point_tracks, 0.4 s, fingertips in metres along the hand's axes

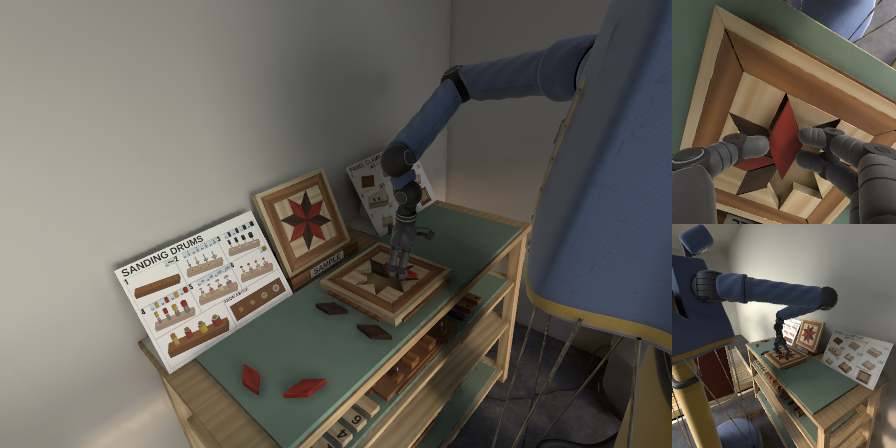R 202 145 1221, 1 87 49, -37 46 -81, 32, tips 0 -29 159, 15 26 161, -15 26 161. Camera 773, -10 -88 -46
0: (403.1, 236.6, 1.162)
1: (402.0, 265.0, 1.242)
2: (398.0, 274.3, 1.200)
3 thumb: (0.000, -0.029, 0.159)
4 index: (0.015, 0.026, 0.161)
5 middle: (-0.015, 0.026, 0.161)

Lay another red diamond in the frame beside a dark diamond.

0: (402.8, 236.7, 1.164)
1: (401.1, 266.4, 1.238)
2: (398.4, 273.1, 1.208)
3 thumb: (0.000, -0.022, 0.156)
4 index: (0.015, 0.020, 0.158)
5 middle: (-0.015, 0.020, 0.158)
